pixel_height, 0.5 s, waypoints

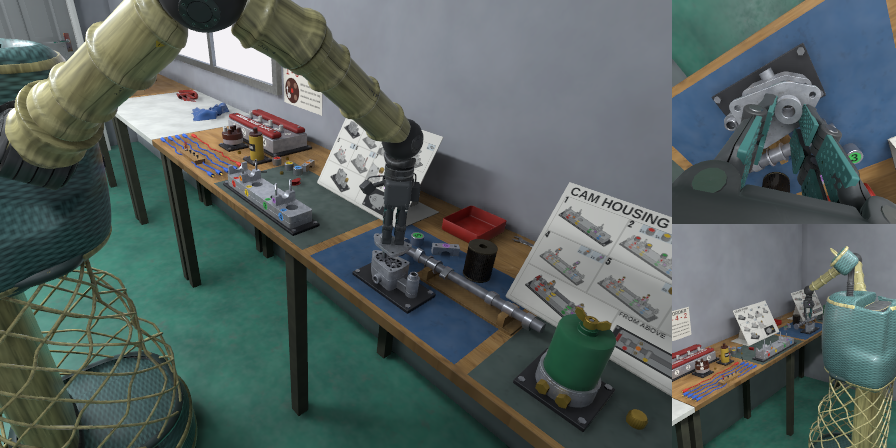R 148 506 851, 1 100 1, 10 -1 99, 27. Base. Camera 641, 1 49 87, 100 -2 0

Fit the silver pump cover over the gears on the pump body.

R391235127500499500474 B500500500
